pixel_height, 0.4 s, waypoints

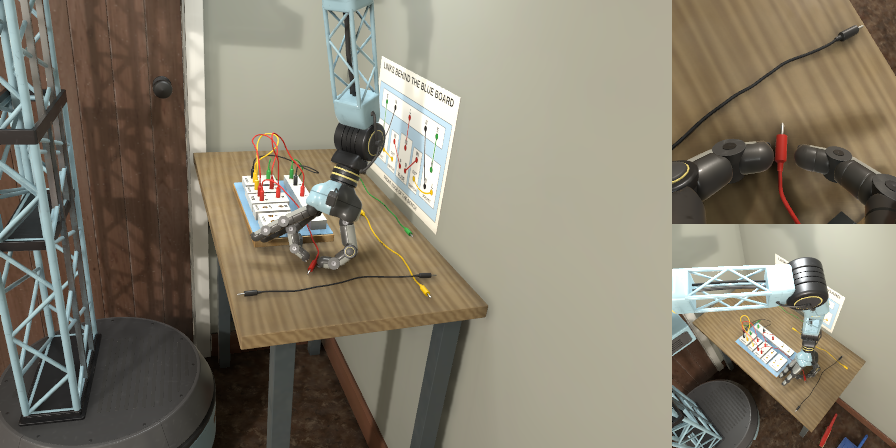R -1 601 1025, -29 87 -40, -94 -18 28, 17, tips 0 -21 158, 30 125 157, 0 19 160, -30 123 159. Camera 616, 4 44 90, 100 -8 0

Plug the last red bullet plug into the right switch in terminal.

R312262014500500500490t500505500i500500500m500495500r500502498
